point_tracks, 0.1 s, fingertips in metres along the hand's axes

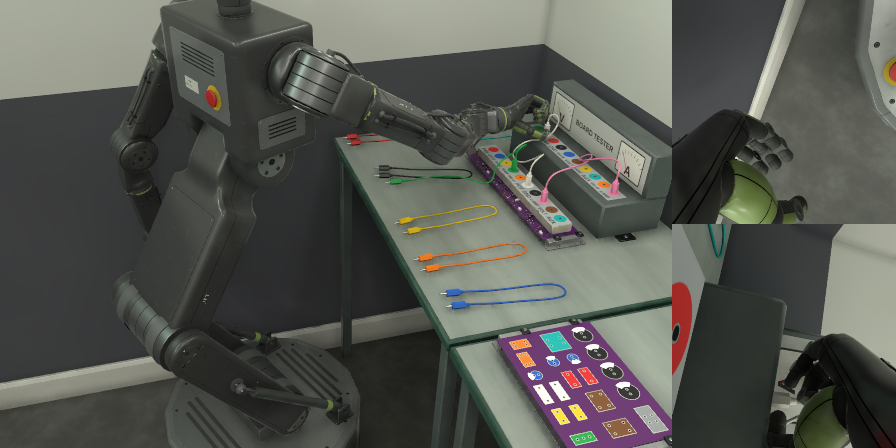R 537 -243 1730, 94 35 0, 28 -76 59, 14, tips 19 26 107, 17 66 108, 6 43 74, -10 40 66, -21 39 60. L -512 244 1860, -32 92 -20, 5 -20 -98, 36, tips 15 -21 124, 21 -72 126, 4 -73 125, -12 -73 122, -27 -75 109. Base. Camera 1668, -1 -83 -55
0: (505.6, 108.6, 1.729)
1: (549.9, 130.3, 1.720)
2: (551.3, 121.0, 1.740)
3 thumb: (0.019, 0.026, 0.107)
4 index: (0.017, 0.066, 0.108)
5 middle: (0.006, 0.043, 0.074)
6 ring: (-0.010, 0.040, 0.066)
7 little: (-0.021, 0.039, 0.060)
10: (160.6, 272.3, 1.884)
11: (141.4, 313.6, 1.832)
12: (146.0, 315.0, 1.887)
13 thumb: (0.015, -0.021, 0.124)
14 index: (0.021, -0.072, 0.126)
15 middle: (0.004, -0.073, 0.125)
16 ring: (-0.012, -0.073, 0.122)
17 little: (-0.027, -0.075, 0.109)
base: (0.000, 0.000, 0.000)

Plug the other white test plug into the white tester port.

0: (502.3, 100.1, 1.718)
1: (547.0, 121.9, 1.709)
2: (548.4, 112.5, 1.729)
3 thumb: (0.020, 0.026, 0.107)
5 middle: (0.006, 0.044, 0.074)
6 ring: (-0.010, 0.040, 0.065)
10: (160.6, 272.2, 1.884)
11: (141.4, 313.5, 1.832)
12: (146.0, 315.0, 1.887)
13 thumb: (0.015, -0.021, 0.125)
17 little: (-0.027, -0.076, 0.110)
